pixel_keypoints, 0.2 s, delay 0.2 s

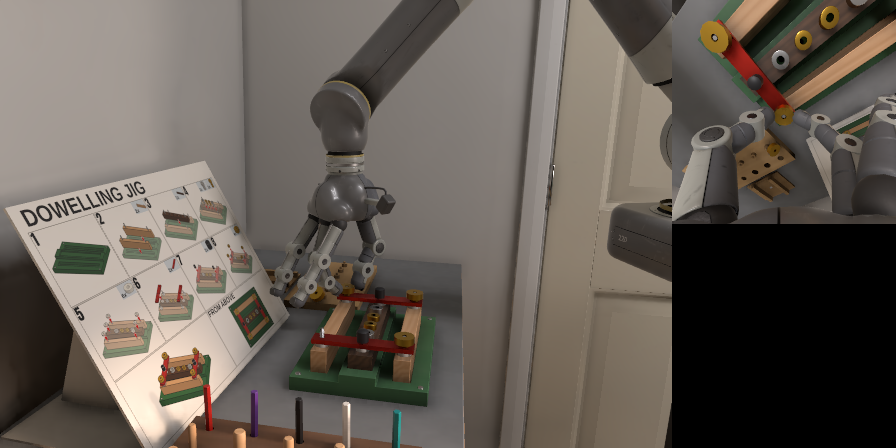R 17 91 920, 2 97 22, -80 15 -58, 22, tips 0 -24 176, 30 113 167, 0 21 177, -30 111 167. Base. Camera 1243, 2 -97 -23

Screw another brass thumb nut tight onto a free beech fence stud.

R509474500517583484501581517t500503499i500503498m500496499r500500500 B500500500
